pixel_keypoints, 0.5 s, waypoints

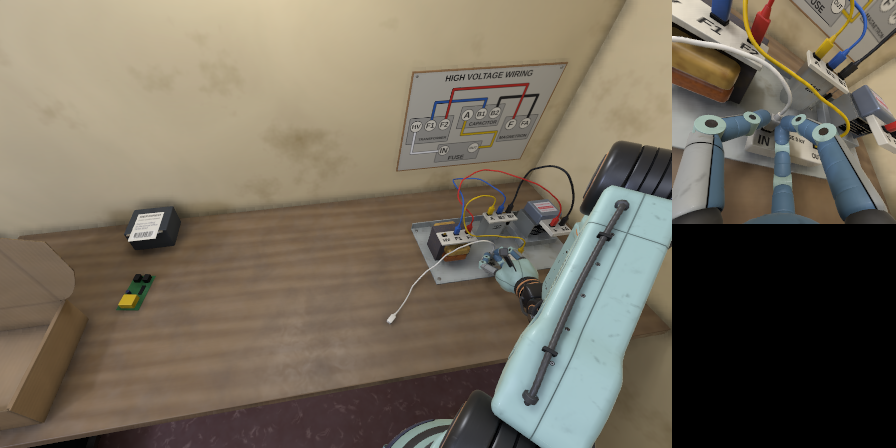R 452 87 870, 2 -40 91, 99 -9 -6, 9, tips 0 -26 143, 4 1 146, -7 1 147. Base. Head -33 45. Camera 742, 0 -70 -71

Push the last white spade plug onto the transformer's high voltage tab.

R681581499652545500665544499t500489503i502503500m500503500 B500500500 E500500
